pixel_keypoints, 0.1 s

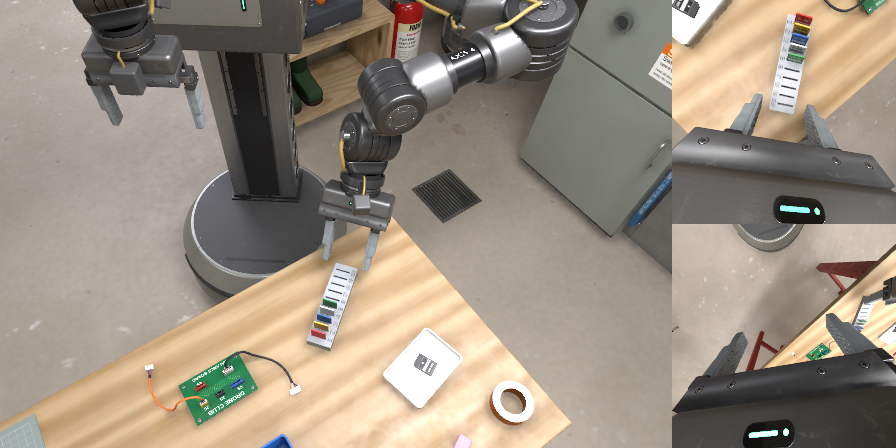R -254 -153 732, 0 57 82, 100 4 -3, 110. L 18 55 861, -16 89 43, -95 -25 18, 58. Camera 790, 0 -57 -82

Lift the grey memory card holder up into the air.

R294231500 L522465518487550517531569517
